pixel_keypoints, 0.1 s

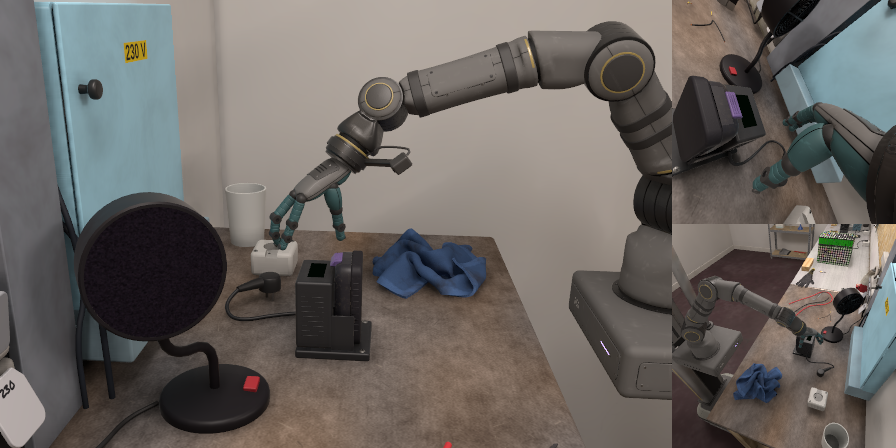R -36 20 940, -8 93 36, -89 10 -45, 81, tips 12 -9 104, 18 86 105, 3 87 105. Camera 447, 1 -95 -31

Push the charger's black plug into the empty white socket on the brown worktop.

R464408532494525512429524550t500502501i500500499m500499500
